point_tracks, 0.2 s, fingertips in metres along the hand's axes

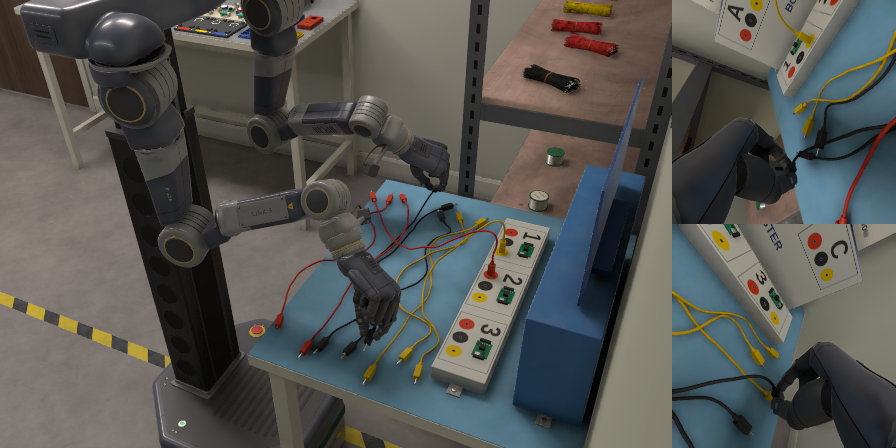R 60 182 1157, -14 96 26, 86 24 -45, 1, tips 15 35 124, 16 58 125, 7 45 62, -10 43 56, -22 42 51. L 219 -84 1511, 26 50 82, -91 -15 38, 0, tips 16 -36 124, 16 -58 126, 7 -45 63, -10 -41 57, -22 -41 51. Base. Camera 896, -5 -80 -59
0: (381.3, 263.5, 1.126)
1: (364.8, 328.2, 1.162)
2: (375.7, 332.1, 1.152)
3 thumb: (0.015, 0.035, 0.124)
4 index: (0.016, 0.058, 0.125)
5 middle: (0.007, 0.045, 0.062)
6 ring: (-0.010, 0.043, 0.056)
7 little: (-0.022, 0.042, 0.051)
10: (425.8, 153.2, 1.412)
11: (429.6, 184.6, 1.514)
12: (438.3, 185.7, 1.507)
13 thumb: (0.016, -0.036, 0.124)
14 index: (0.016, -0.058, 0.126)
15 middle: (0.007, -0.045, 0.063)
16 ring: (-0.010, -0.041, 0.057)
17 little: (-0.022, -0.041, 0.051)
base: (0.000, 0.000, 0.000)

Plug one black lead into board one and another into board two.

0: (391.4, 256.5, 1.117)
1: (379.3, 317.9, 1.168)
2: (389.6, 321.7, 1.159)
3 thumb: (0.016, 0.042, 0.122)
4 index: (0.017, 0.052, 0.123)
6 ring: (-0.010, 0.043, 0.055)
10: (435.2, 146.1, 1.401)
11: (436.6, 185.0, 1.494)
12: (445.6, 185.8, 1.487)
13 thumb: (0.018, -0.046, 0.122)
14 index: (0.017, -0.049, 0.123)
16 ring: (-0.010, -0.042, 0.056)
17 little: (-0.021, -0.041, 0.051)
